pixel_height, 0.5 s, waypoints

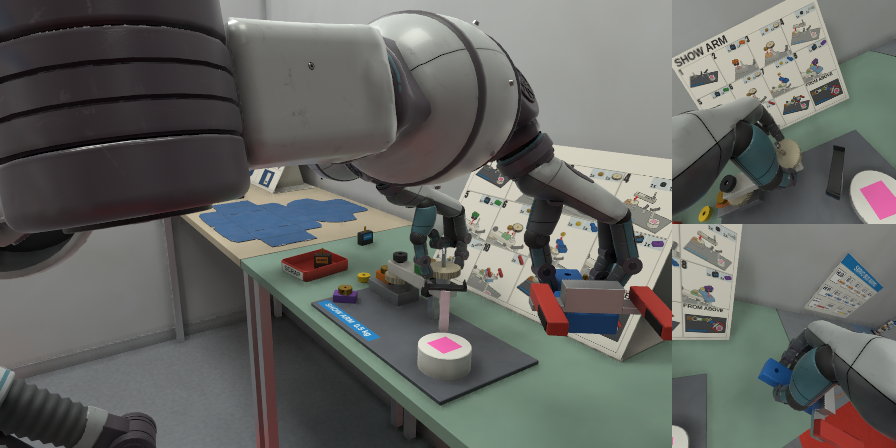R 291 262 608, 0 100 0, 99 0 -16, 29, tips 22 33 153, 30 83 154, 6 83 155. L 187 340 889, 11 98 -14, -86 2 -51, 33, tips 21 -21 153, 22 -96 155, 9 -54 90. Base. Camera 458, -1 28 96, 100 2 0

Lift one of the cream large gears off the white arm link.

R571281197500500500485t504538486i499475491m500485494 L442259126500501500485t501491499i501509499m500500492 B500500500
